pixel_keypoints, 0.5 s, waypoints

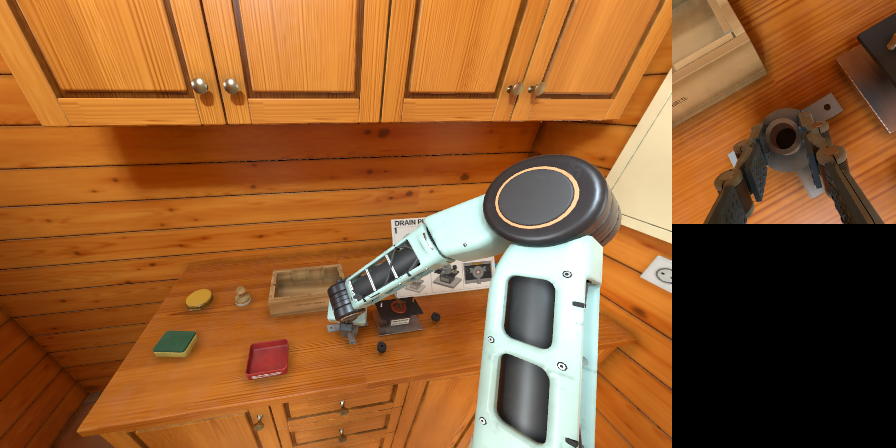R 41 298 709, 7 50 86, 99 6 -11, 29. Base. Camera 661, 0 -88 -48

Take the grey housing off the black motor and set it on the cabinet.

R511630500502637501522641498 B500500500
